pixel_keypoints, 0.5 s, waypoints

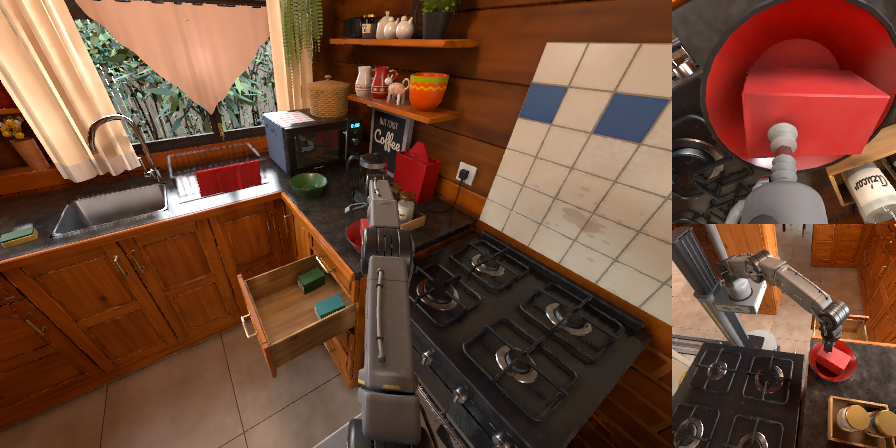R 137 24 963, 3 73 68, -36 -63 69, 40. Base. Camera 1035, 0 -81 -58

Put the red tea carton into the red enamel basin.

R535450420537501426529485429 B500500500
